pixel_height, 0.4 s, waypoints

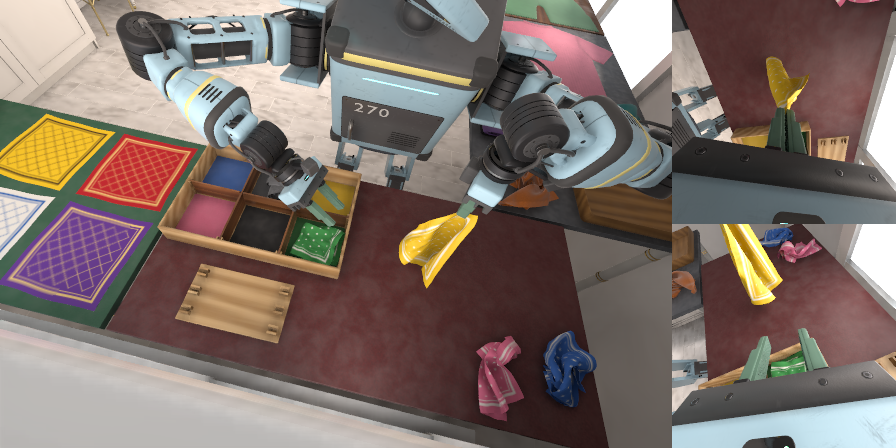R 44 575 370, 71 63 -32, -42 0 -91, 40. L 299 480 330, -1 100 -1, -53 -1 -85, 1. Base. Camera 793, 7 86 51, 100 -9 0

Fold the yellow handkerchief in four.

R359222212491501481500 L474199365500470500499
